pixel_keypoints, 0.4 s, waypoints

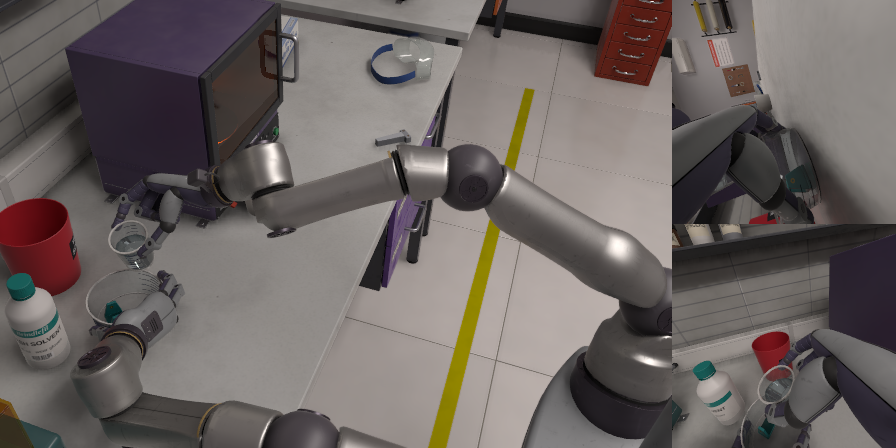R -321 19 1053, -60 79 13, -65 -58 50, 25, tips 17 17 137, 26 85 138, 6 31 79, -11 28 70. L -339 147 1110, -60 -10 80, -75 42 -51, 106, tips 16 14 135, 28 -114 138, 5 -115 138, -18 -120 132. Camera 885, 3 -75 -67

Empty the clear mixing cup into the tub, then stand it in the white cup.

R332452501294550504285532497t502513499i499486498m500500500r500500500 L326653500265655502329604498t500495502i500503501m500502500r500501500
